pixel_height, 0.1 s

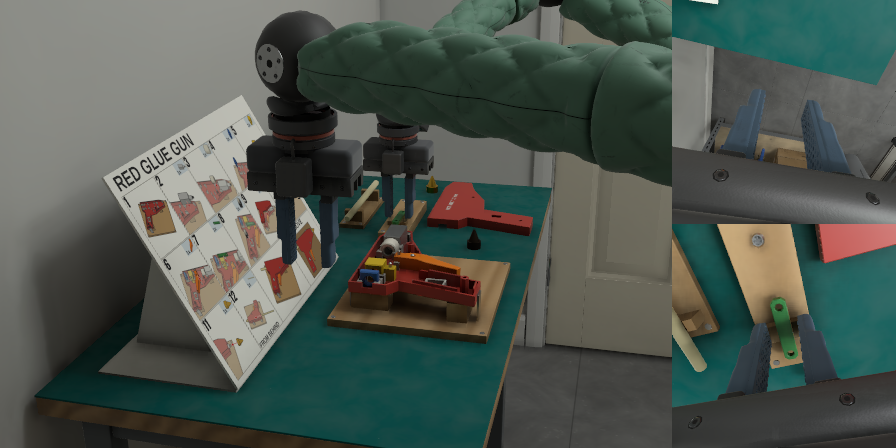R 91 551 1500, 0 100 0, 95 0 -31, 24. L -40 382 914, 0 100 0, 96 0 -28, 32. Base. Camera 594, -1 36 93, 100 3 0

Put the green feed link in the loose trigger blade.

R398210040500500500500 L308252213 B500500500
